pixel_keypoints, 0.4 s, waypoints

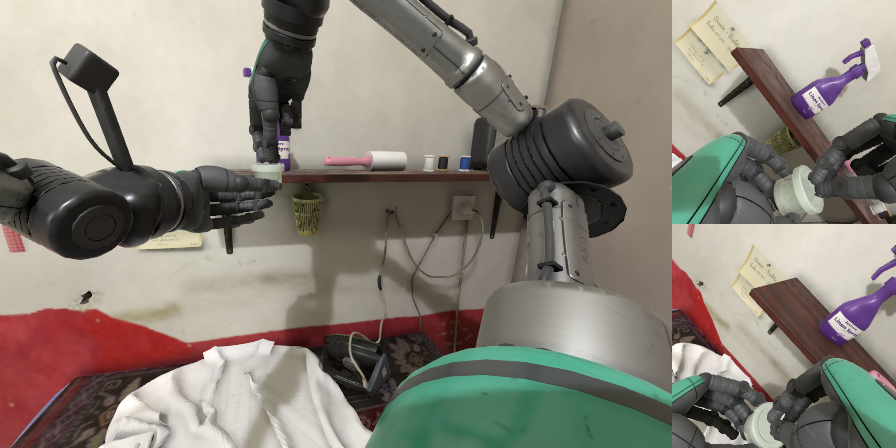R -94 -99 377, -2 97 25, -45 -23 86, 0, tips 15 44 124, 24 51 124, 6 50 125, -10 40 60, -21 40 55. L -100 -56 381, 78 -13 61, 62 5 -78, 19, tips 12 -29 124, 22 -75 127, 3 -50 125, -12 -53 122, -27 -54 109. Camera 39, 1 -97 -25

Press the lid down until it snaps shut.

R429264512435404509431404509t501512495i499496499m500495498r500501497l500501497 L330435494432428510425430479t505480494i499519496m501505498r500500500l500500500
